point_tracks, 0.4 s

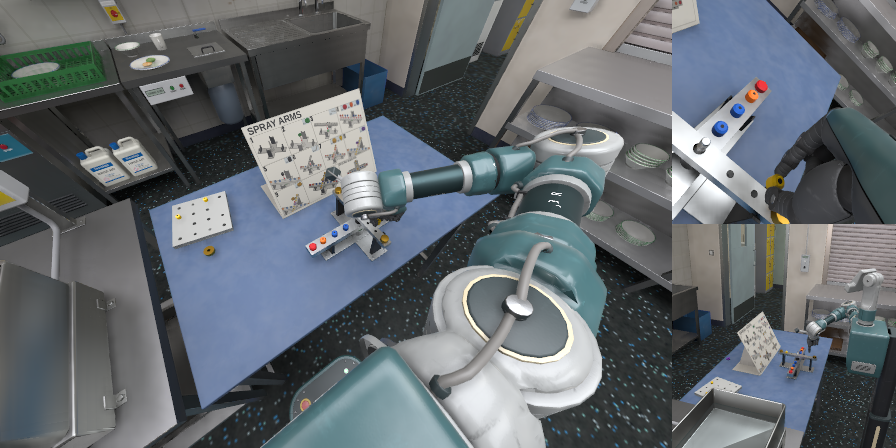R 117 -10 618, 2 57 82, 73 -57 37, 2, tips 15 35 124, 16 60 125, 7 45 63, -10 42 56, -22 42 51. Base. Head -35 54. Camera 649, 0 -58 -81
0: (384.5, 189.1, 0.519)
1: (374.9, 221.5, 0.614)
2: (380.2, 217.0, 0.622)
3: (0.015, 0.035, 0.124)
4: (0.016, 0.060, 0.125)
5: (0.007, 0.045, 0.063)
6: (-0.010, 0.042, 0.056)
7: (-0.022, 0.042, 0.051)
base: (0.000, 0.000, 0.000)
head: (-0.607, 0.949)

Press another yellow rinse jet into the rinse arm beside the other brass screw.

0: (383.8, 191.2, 0.522)
1: (374.6, 222.7, 0.618)
2: (379.4, 218.6, 0.625)
3: (0.016, 0.047, 0.121)
4: (0.017, 0.049, 0.121)
6: (-0.011, 0.042, 0.056)
